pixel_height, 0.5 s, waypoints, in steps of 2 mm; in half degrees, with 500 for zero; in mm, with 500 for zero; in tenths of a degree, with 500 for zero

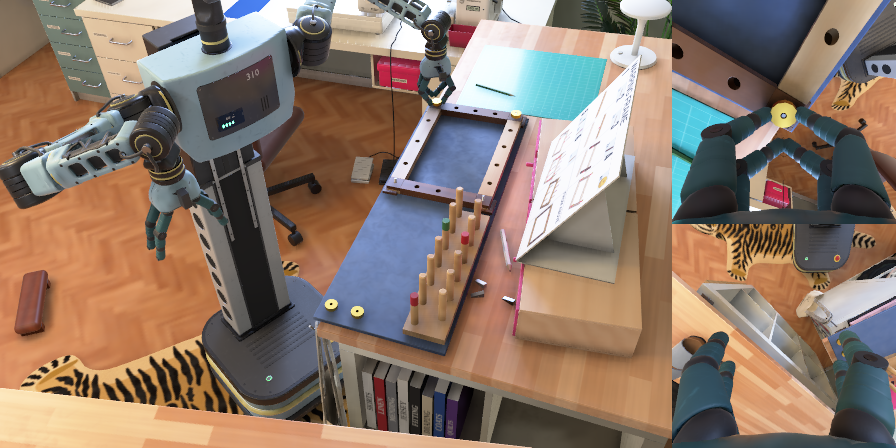R -349 831 887, 0 100 0, 79 0 62, 112, tips 19 -66 131, 19 66 131, -19 66 131, -19 -66 131. L 191 1082 1651, 0 100 0, -99 0 -13, 20, tips 20 18 130, 19 -19 130, -19 -5 127, -19 4 126. Base. Camera 2049, -6 69 73, 100 9 0

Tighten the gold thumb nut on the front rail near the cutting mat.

R186230609500500500500t500500500i500500500m500500500r500500500 L434096484500499500507t500505500i500496500m500496500r500504500 B500500500
